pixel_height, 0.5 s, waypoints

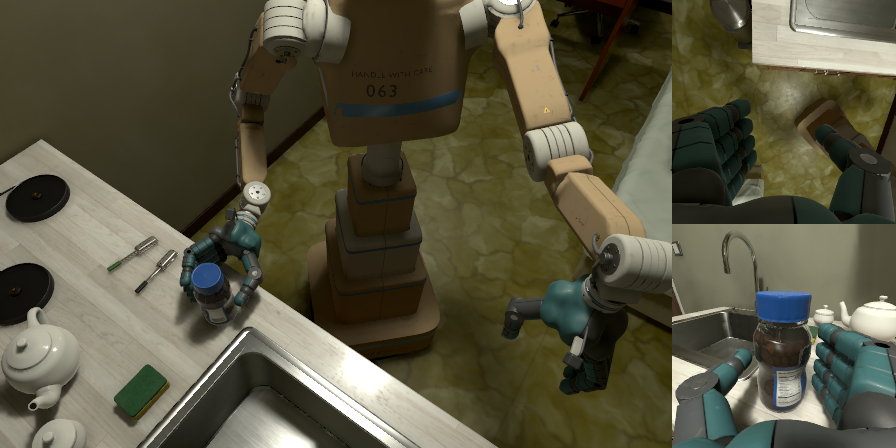R -281 951 530, -24 6 -97, -97 -1 24, 93, tips 0 -61 180, 43 58 183, 14 58 183, -14 58 183, -43 58 183. L 361 800 330, -12 99 -2, -85 -9 52, 91, tips 0 60 180, 43 -57 183, 14 -57 183, -14 -57 183, -43 -57 183. Camera 1027, -1 80 60, 100 1 0

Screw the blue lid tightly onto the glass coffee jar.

R226258103500500500501t500499501i500500500m500500500r500500500l500500500 L544345228500499501501t500501500i500500500m500500500r500500500l500500500
